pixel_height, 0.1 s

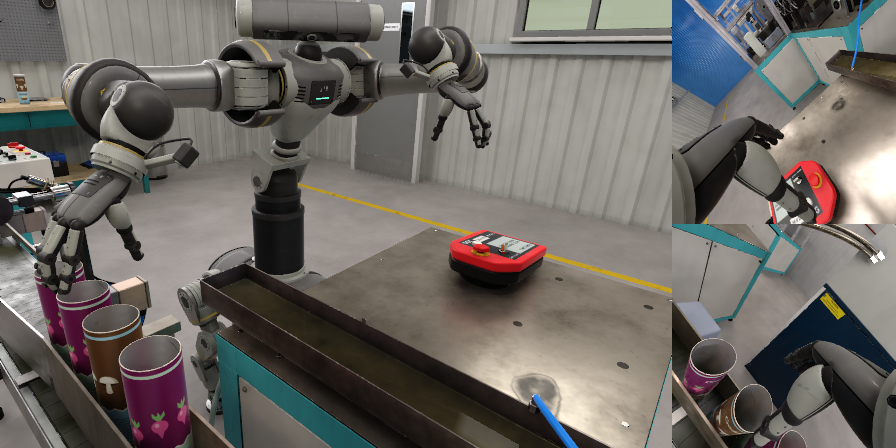R -277 243 474, 0 100 0, -47 -1 -88, 81, tips 13 -10 103, 18 89 104, 3 90 105, -11 90 102, -24 88 86. L 248 148 886, 0 100 0, -74 0 67, 81, tips 13 10 103, 18 -89 104, 3 -90 105, -11 -90 102, -24 -88 86. Camera 530, 1 35 93, 100 -2 0

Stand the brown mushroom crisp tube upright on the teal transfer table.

R104274277500500500500t500500500i500500500r500500500 L456139382
